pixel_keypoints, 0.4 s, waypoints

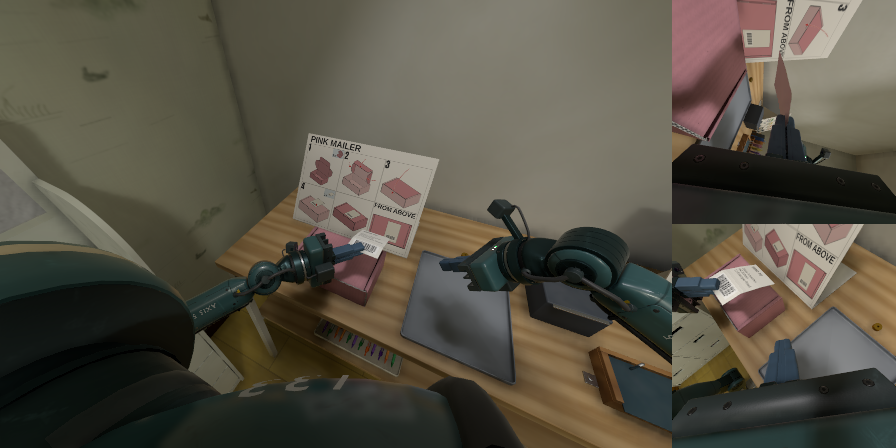R 227 83 476, -37 20 91, 82 -39 42, 0. L 50 57 531, 91 -23 34, 3 -79 -61, 0. Base. Head 26 42. Camera 564, 0 -74 -67

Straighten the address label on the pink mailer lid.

R604516643559531610567525613 L456563545505538545504544537 B500501500 E500500
